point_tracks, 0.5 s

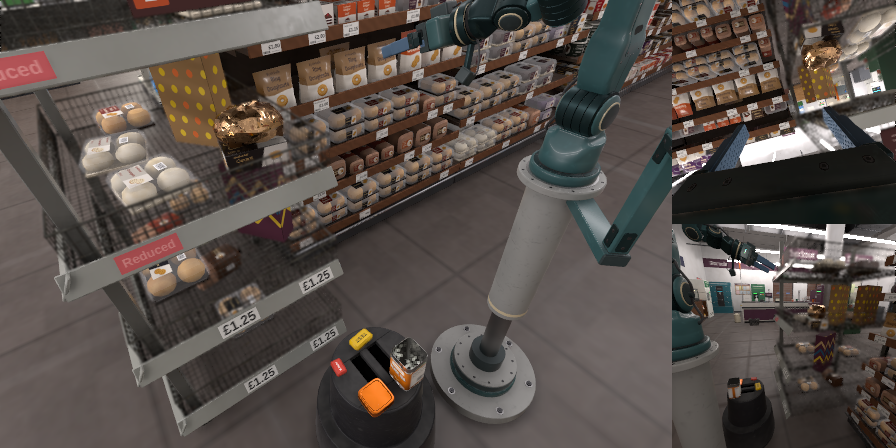R 145 -357 709, -59 -12 80, -77 40 -50, 104. Camera 1363, -6 -77 -64
0: (458.1, 26.6, 0.613)
1: (426.2, 41.6, 0.740)
2: (385.3, 50.8, 0.678)

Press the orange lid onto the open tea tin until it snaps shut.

0: (441.5, 103.4, 0.650)
1: (400.7, 113.2, 0.772)
2: (372.3, 129.1, 0.689)
